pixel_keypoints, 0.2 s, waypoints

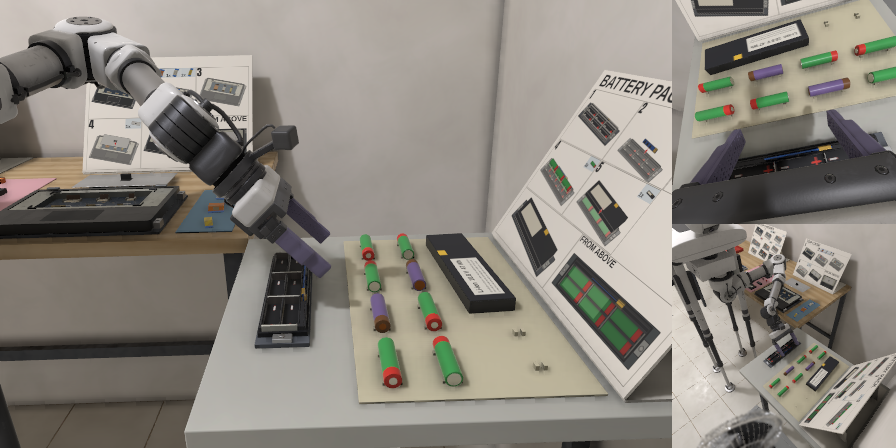R -22 32 701, 72 65 26, 2 35 -94, 100. Camera 340, -2 -93 -35

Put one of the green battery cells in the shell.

R442452527513509506517551539
